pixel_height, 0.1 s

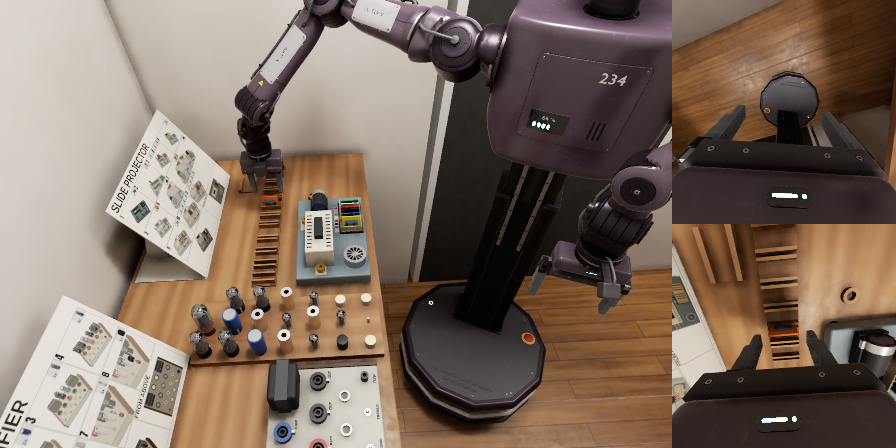R -233 778 890, 1 100 0, 100 -1 4, 64. L 409 667 424, 0 100 0, -93 0 37, 110. Base. Camera 864, -3 73 69, 100 4 0

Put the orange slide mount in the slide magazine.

R267189079500500501500 L567296197 B500500500
